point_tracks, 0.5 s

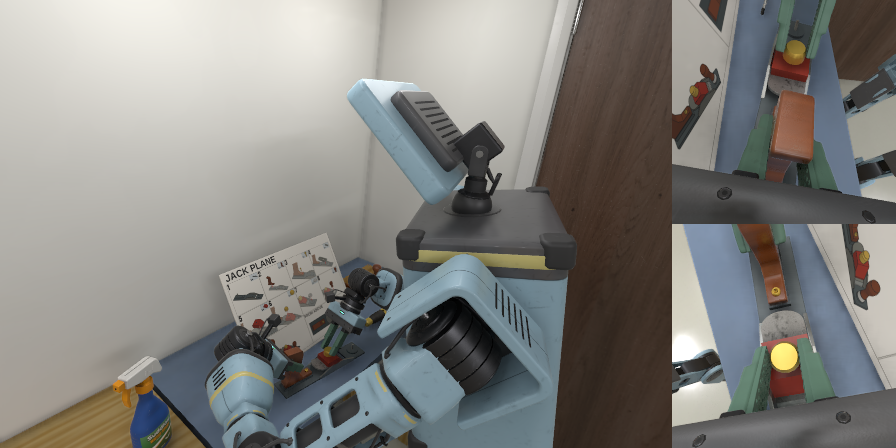R -19 350 1039, -47 88 -7, -66 -30 69, 26. L -108 367 963, 55 45 71, 65 30 -70, 22. Base. Camera 760, 6 -93 -36
0: (348.2, 308.9, 1.047)
1: (333.7, 351.3, 1.023)
2: (323.2, 342.7, 1.055)
10: (262.3, 354.0, 0.878)
11: (298.5, 367.6, 0.948)
12: (289.3, 358.4, 0.977)
base: (0.000, 0.000, 0.000)

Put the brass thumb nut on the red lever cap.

0: (348.4, 310.8, 1.050)
1: (332.9, 352.3, 1.028)
2: (324.3, 345.2, 1.054)
10: (262.3, 353.6, 0.877)
11: (297.8, 366.4, 0.949)
12: (289.9, 358.6, 0.974)
